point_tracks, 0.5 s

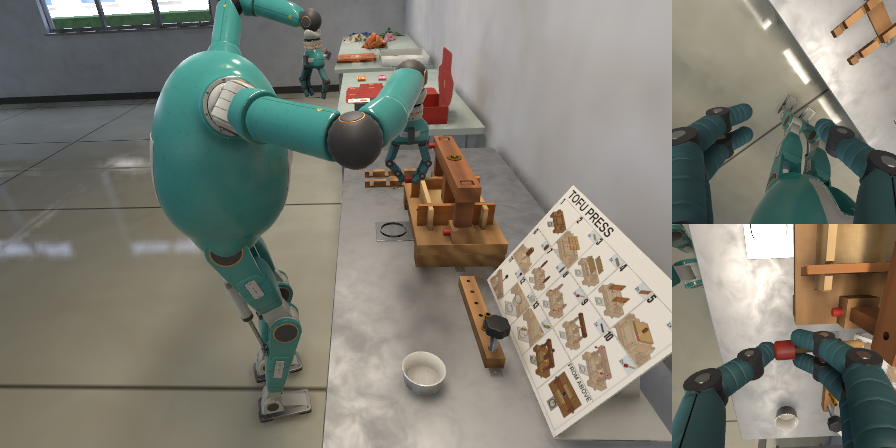R 176 -117 1019, 7 86 51, 100 -4 -6, 13, tips 0 -15 145, 12 14 146, -12 15 146. L -71 -468 1488, 5 86 51, 71 33 -62, 56, tips 0 37 146, 12 -36 147, -12 -36 146. Base. Camera 1418, -5 -86 -51
0: (408.2, 127.6, 0.957)
1: (400.3, 175.7, 1.020)
2: (413.9, 175.0, 1.018)
3: (0.000, -0.015, 0.145)
4: (0.012, 0.014, 0.146)
5: (-0.012, 0.015, 0.146)
10: (312.5, 56.4, 1.426)
11: (322.6, 93.5, 1.464)
12: (308.1, 90.7, 1.511)
13: (0.000, 0.037, 0.146)
14: (0.012, -0.036, 0.147)
15: (-0.012, -0.036, 0.146)
base: (0.000, 0.000, 0.000)

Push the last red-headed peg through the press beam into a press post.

0: (417.6, 139.0, 0.970)
1: (412.4, 185.6, 1.032)
2: (420.6, 185.3, 1.030)
3: (0.000, -0.008, 0.142)
4: (0.012, 0.007, 0.143)
5: (-0.012, 0.009, 0.144)
10: (312.5, 56.3, 1.426)
11: (322.6, 93.4, 1.464)
12: (308.1, 90.6, 1.511)
13: (0.000, 0.038, 0.146)
